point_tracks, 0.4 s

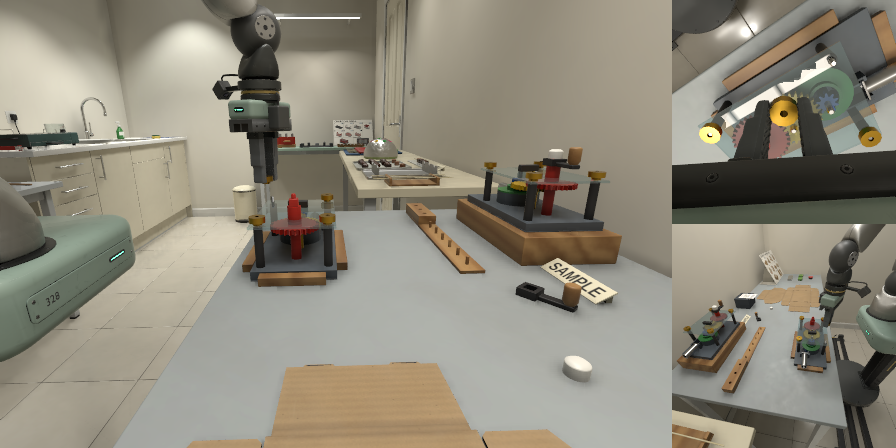R -123 -86 609, 1 96 28, 43 -26 87, 22. Base. Camera 1029, -1 -96 -28
0: (259.9, 101.2, 0.576)
1: (257.3, 175.5, 0.590)
2: (271.9, 172.3, 0.627)
base: (0.000, 0.000, 0.000)

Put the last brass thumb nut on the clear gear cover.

0: (266.1, 113.0, 0.630)
1: (270.8, 180.0, 0.653)
2: (269.7, 178.4, 0.672)
